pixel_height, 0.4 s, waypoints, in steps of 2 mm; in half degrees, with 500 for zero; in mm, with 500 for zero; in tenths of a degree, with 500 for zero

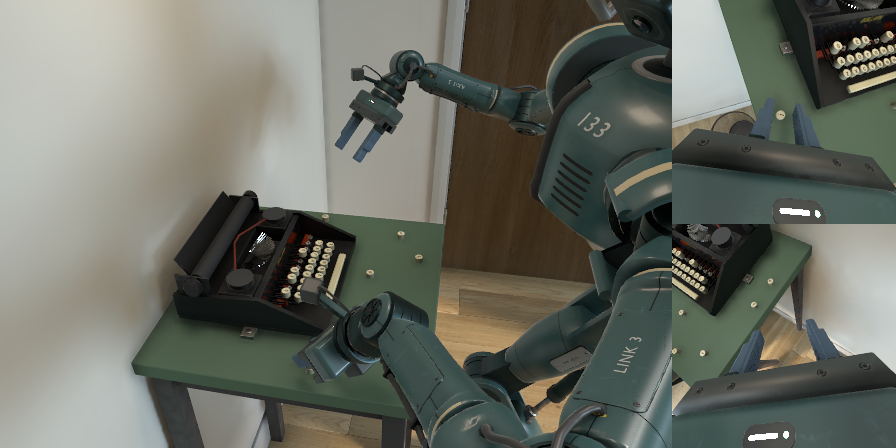R 14 542 1040, -58 73 -36, -54 -1 84, 60. L -55 602 534, -52 72 46, 66 0 75, 27. Base. Camera 1444, -2 58 82, 100 3 0

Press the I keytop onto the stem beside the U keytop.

R349148451 L310362409500499500500 B500500500
